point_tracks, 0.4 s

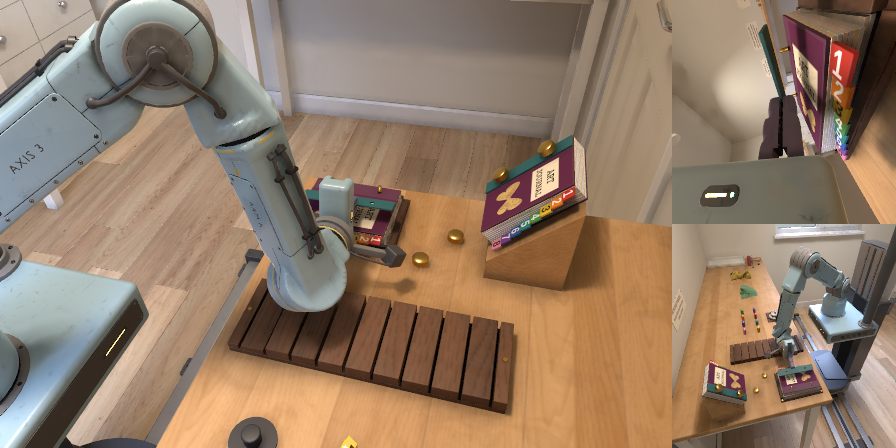R 22 -26 846, 31 -48 82, 0 86 51, 2. Base. Camera 611, -6 -75 -66
0: (324.2, 246.4, 0.748)
1: (349.5, 199.8, 0.841)
2: (349.3, 212.1, 0.852)
base: (0.000, 0.000, 0.000)

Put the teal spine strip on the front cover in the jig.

0: (324.2, 246.3, 0.748)
1: (349.4, 200.2, 0.841)
2: (349.3, 211.6, 0.851)
base: (0.000, 0.026, 0.000)
